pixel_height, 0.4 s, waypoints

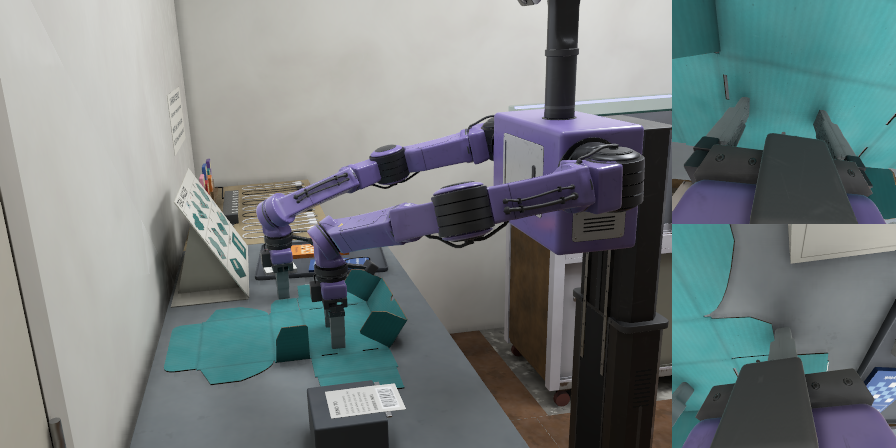R -166 611 1492, 0 100 0, -22 0 98, 0. L -38 610 1259, 0 100 0, -14 0 99, 94. Base. Camera 624, -2 28 96, 100 6 0

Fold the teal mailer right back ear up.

R283294013497500517500 L334333009500500500501 B500500500
